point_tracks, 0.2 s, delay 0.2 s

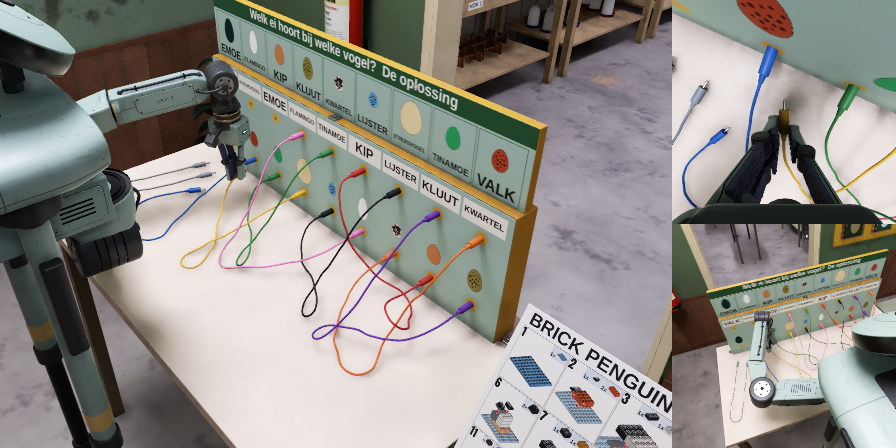R -244 -129 1650, 6 79 61, 88 25 -40, 12. Base. Camera 922, 0 -82 -58
0: (228.7, 127.8, 1.577)
1: (230.9, 169.2, 1.656)
2: (241.4, 171.9, 1.643)
base: (0.000, 0.000, 0.000)

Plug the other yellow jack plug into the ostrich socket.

0: (215.8, 85.9, 1.547)
1: (221.2, 130.1, 1.625)
2: (226.6, 132.6, 1.614)
